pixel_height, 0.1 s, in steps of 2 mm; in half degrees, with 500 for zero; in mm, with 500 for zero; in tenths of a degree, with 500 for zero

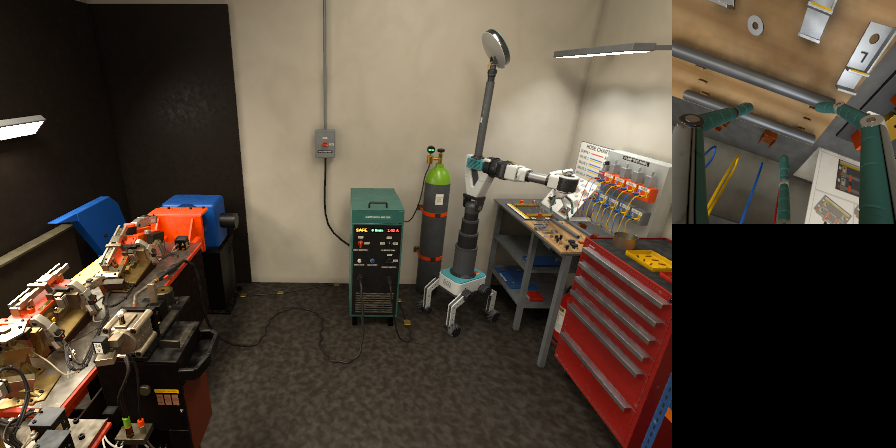R 1576 899 2466, 37 93 -7, 21 0 98, 107, tips 0 -59 200, 52 30 200, -52 30 200. Base. Camera 1830, 0 36 93, 100 0 0

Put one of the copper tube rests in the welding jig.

R572216461499499497479t500511500i490494500m510494500 B500500500
